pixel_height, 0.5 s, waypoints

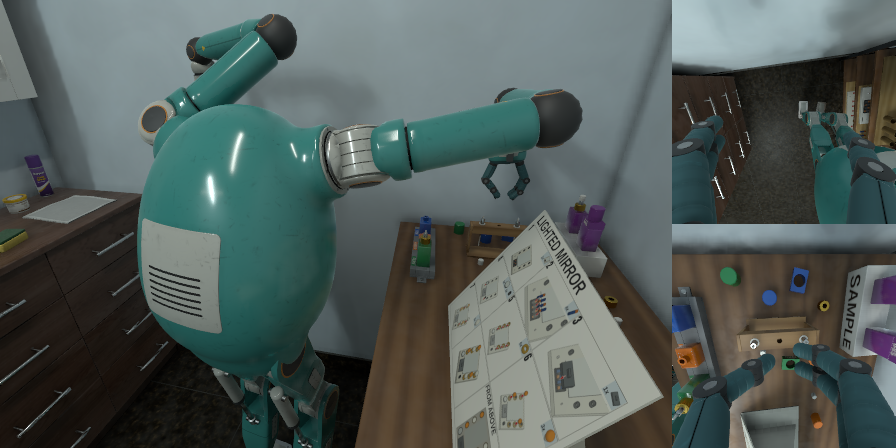R 446 371 907, 10 99 -3, 97 -11 -23, 19, tips 0 -18 144, 12 18 145, -12 19 145. L -375 240 1103, 0 100 0, 91 0 -42, 126, tips 0 75 145, 12 -74 147, -12 -74 147. Base. Camera 559, -1 45 90, 100 3 0

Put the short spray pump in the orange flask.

R517208148499500497507t500496502i500503501m500502501 L215135319 B500500500
